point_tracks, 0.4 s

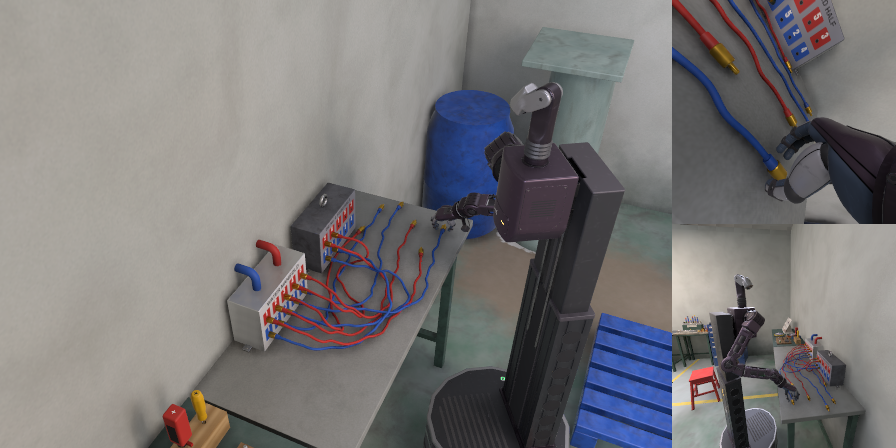R 392 13 2361, 9 54 83, -93 -26 27, 33, tips 12 17 104, 20 63 105, 6 62 105, -8 34 55, -18 32 50. Base. Camera 1508, -3 -78 -62
0: (443.9, 208.1, 2.261)
1: (449.4, 228.4, 2.354)
2: (435.2, 224.7, 2.368)
3: (0.012, 0.017, 0.104)
4: (0.020, 0.063, 0.105)
5: (0.006, 0.062, 0.105)
6: (-0.008, 0.034, 0.055)
7: (-0.018, 0.032, 0.050)
base: (0.000, 0.000, 0.000)

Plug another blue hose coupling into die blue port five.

0: (443.6, 209.5, 2.268)
1: (449.1, 229.8, 2.361)
2: (434.9, 226.0, 2.375)
3: (0.012, 0.016, 0.104)
5: (0.005, 0.063, 0.105)
7: (-0.017, 0.032, 0.050)
